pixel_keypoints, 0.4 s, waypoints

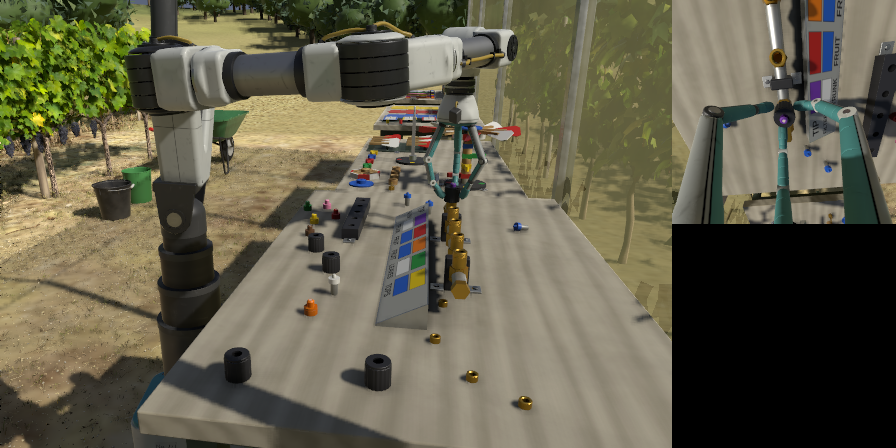R 248 -68 1126, 0 95 32, -69 -22 68, 36, tips 0 -24 198, 21 11 200, -23 11 199. Base. Camera 387, 0 -95 -31

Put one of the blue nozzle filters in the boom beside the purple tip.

R618360497625448500606441496t500501500i495499498m505499498 B500500500
